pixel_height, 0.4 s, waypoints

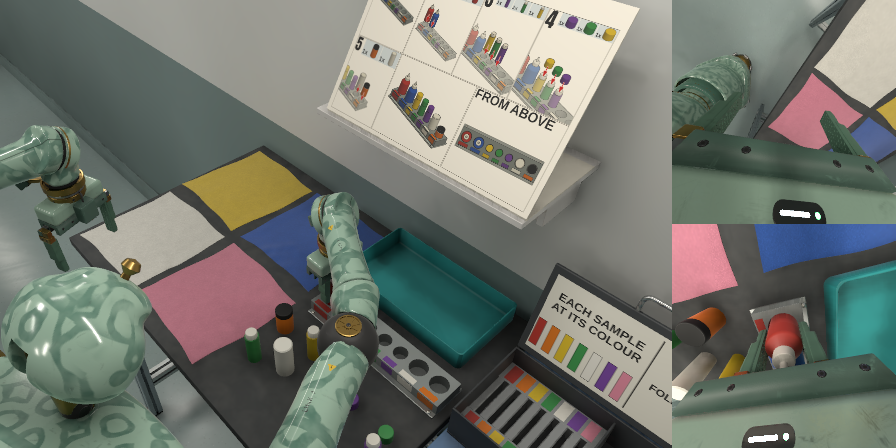R -1 905 822, -1 100 0, 74 0 68, 41. L -461 740 787, 1 100 -1, 47 0 88, 110. Base. Camera 962, 0 66 75, 100 0 0

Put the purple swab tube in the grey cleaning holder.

R333290055500500500517 L087243221
